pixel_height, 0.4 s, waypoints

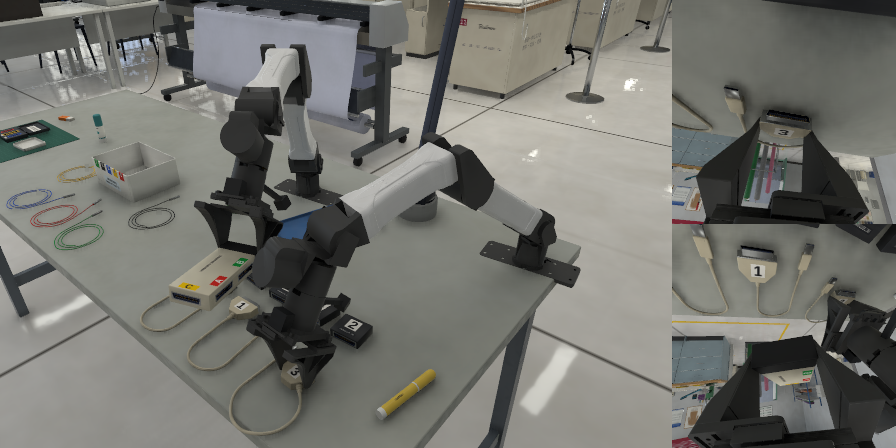R -174 498 727, -22 76 -61, 95 2 -31, 70. L -78 631 578, -35 85 -38, 73 0 -68, 55. Camera 645, -1 52 85, 100 2 0

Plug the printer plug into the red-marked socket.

R243253146500500500495 L296371016501498501495
